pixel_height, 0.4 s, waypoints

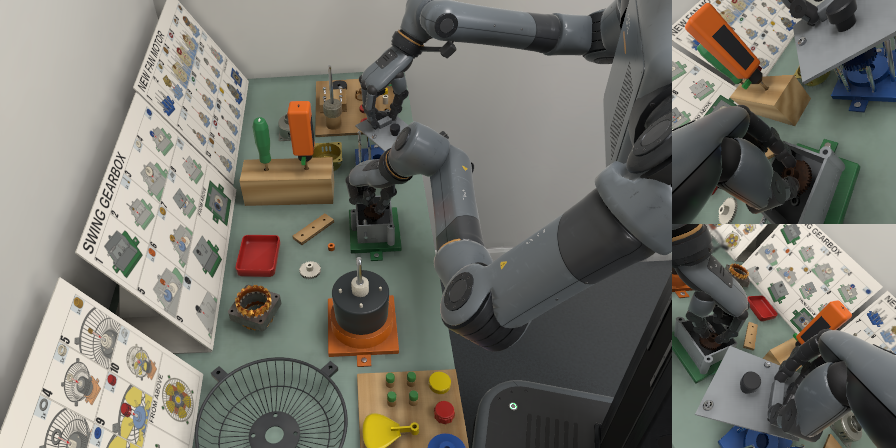R 52 770 1090, 2 100 -5, -93 0 -38, 12, tips 16 29 123, 26 70 125, 6 44 120, -14 43 57. L 21 865 933, -1 100 1, 83 1 -56, 1, tips 17 -33 123, 25 -58 125, 6 -44 69, -13 -41 61. Base. Camera 933, -4 70 71, 100 6 0

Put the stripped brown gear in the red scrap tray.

R384116164500500500488t505523493i498477492m500500500r500500500 L352197101500506500499t501497500i500504499m500500500r500499500 B500500500
